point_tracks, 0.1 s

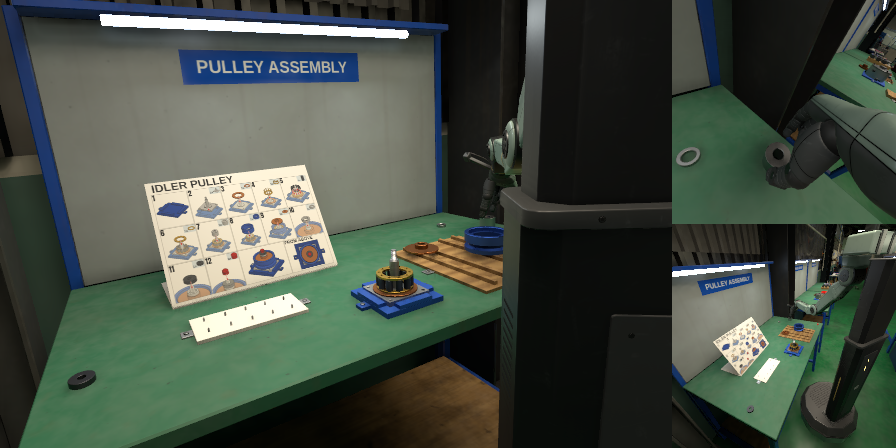R 506 -46 1320, -14 89 43, 66 -24 71, 41, tips 20 15 149, 20 98 150, 8 52 90, -13 48 80. Base. Camera 352, -7 -97 -23
0: (498.9, 174.9, 1.269)
1: (483.8, 211.1, 1.298)
2: (491.0, 207.1, 1.342)
3: (0.020, 0.015, 0.149)
4: (0.020, 0.098, 0.150)
5: (0.008, 0.052, 0.090)
6: (-0.013, 0.048, 0.080)
base: (0.000, 0.000, 0.000)

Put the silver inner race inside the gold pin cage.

0: (498.7, 178.7, 1.271)
1: (483.7, 214.7, 1.301)
2: (490.9, 210.6, 1.344)
5: (0.008, 0.053, 0.090)
6: (-0.013, 0.048, 0.079)
